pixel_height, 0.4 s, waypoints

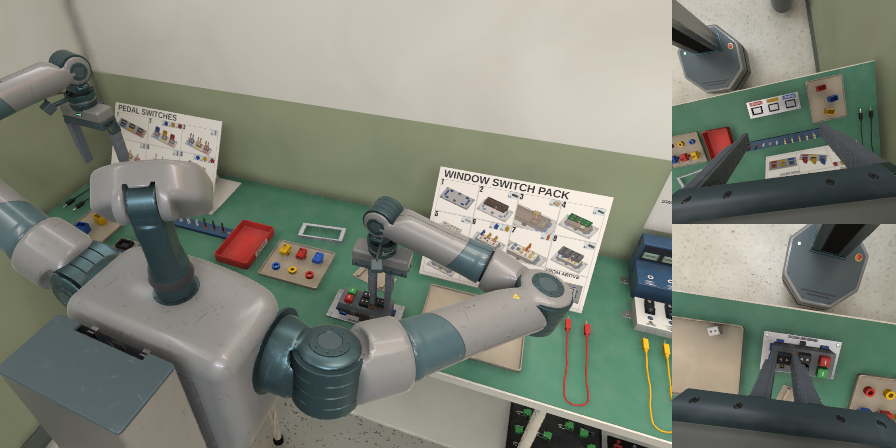R 84 911 797, 0 100 -1, -93 1 36, 24. L -625 692 1097, 0 100 0, -91 0 42, 128. Base. Camera 992, -2 64 77, 100 3 0

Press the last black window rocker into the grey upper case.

R379301069501500500491 L106162300500500500500 B500500500
